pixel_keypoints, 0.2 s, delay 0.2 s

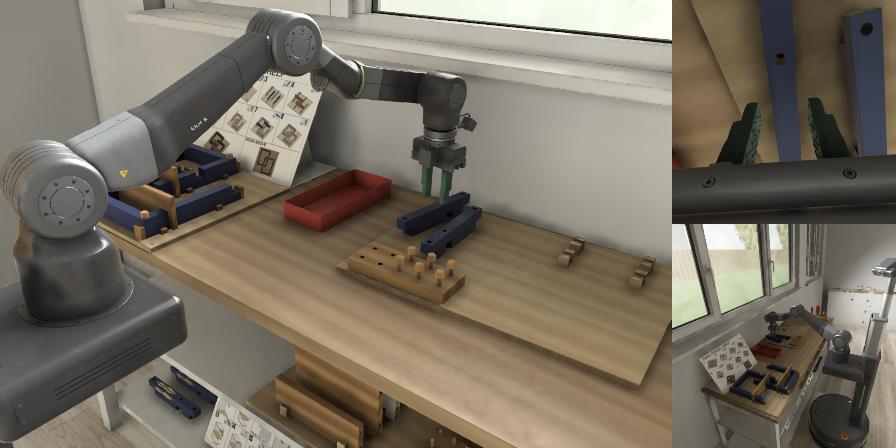R 217 -64 1313, 0 90 44, 66 33 -67, 38. Base. Camera 609, 0 -90 -44

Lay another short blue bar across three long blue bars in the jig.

R601400513 B500500500
